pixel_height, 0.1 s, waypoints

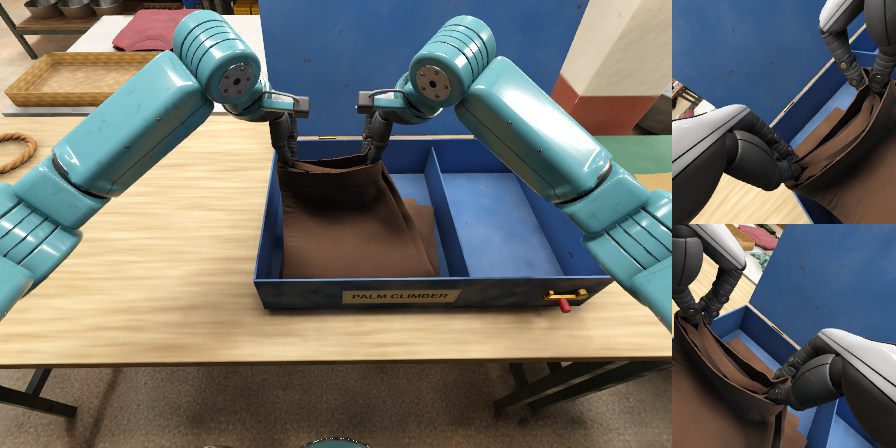R 58 367 426, -17 98 -11, -16 9 98, 0, tips 15 38 125, 22 50 125, 6 51 126. L -82 368 429, 5 99 -10, -16 -9 -98, 0, tips 17 -36 124, 22 -49 125, 3 -47 122. Base. Head 0 52. Camera 579, 0 79 61, 100 0 0

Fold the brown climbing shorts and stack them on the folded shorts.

R368170182501500499500t507545474i496471483m499486492 L288169181500500501500t505459477i495529483m503508496 B500500500 E500499
